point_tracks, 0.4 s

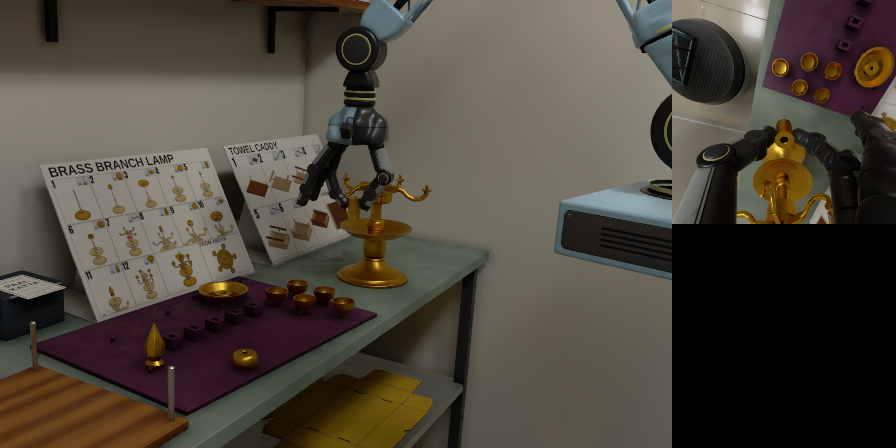R 36 -49 1373, -4 97 22, -95 -11 29, 17, tips 0 -21 175, 30 95 176, 0 20 178, -30 95 176. Camera 476, 5 -97 -23
0: (356.9, 134.7, 1.346)
1: (363.3, 198.3, 1.367)
2: (344.6, 196.4, 1.378)
3: (0.000, -0.021, 0.175)
4: (0.030, 0.095, 0.176)
5: (0.000, 0.020, 0.178)
6: (-0.030, 0.095, 0.176)

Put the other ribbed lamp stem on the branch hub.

0: (369.0, 99.9, 1.412)
1: (371.7, 160.8, 1.435)
2: (360.7, 159.9, 1.442)
3: (0.000, -0.003, 0.168)
4: (0.030, 0.094, 0.176)
5: (0.000, -0.009, 0.165)
6: (-0.030, 0.096, 0.176)
